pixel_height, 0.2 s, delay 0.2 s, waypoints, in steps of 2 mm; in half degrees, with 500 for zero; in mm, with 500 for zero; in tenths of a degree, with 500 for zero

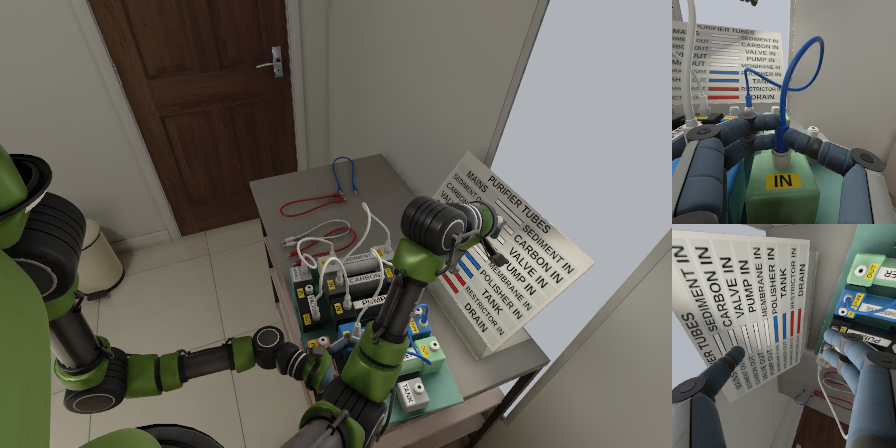R 280 569 516, 32 88 34, -81 44 -39, 87, tips 0 -53 146, 12 51 146, -12 51 147. L 83 799 397, 98 -11 16, 16 6 -98, 3, tips 0 8 124, 12 -12 132, -12 -13 132. Base. Camera 1757, 1 70 72, 100 -1 0

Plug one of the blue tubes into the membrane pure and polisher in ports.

R472248593500500500499t500499500i500500500m500499500 L370358479499500501522t500515505i500490499m500491498 B500499500
